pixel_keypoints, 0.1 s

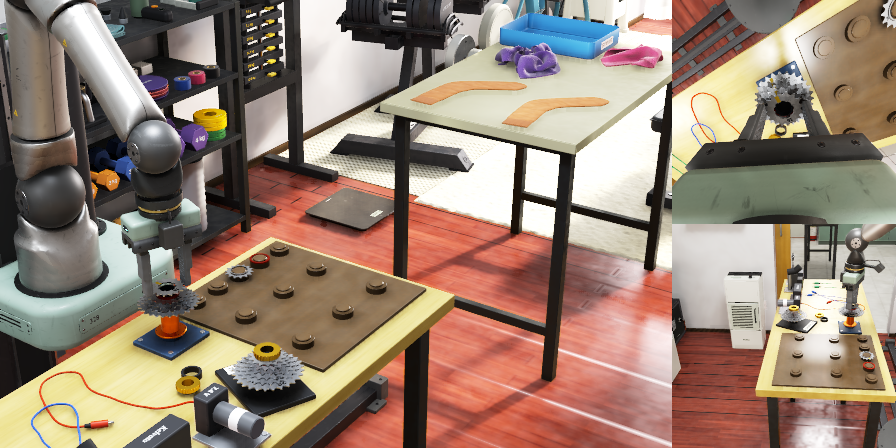R -260 89 1665, 1 90 44, 84 -24 48, 52. Camera 900, -1 -90 -43

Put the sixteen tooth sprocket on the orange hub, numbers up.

R325482501312595502349578499
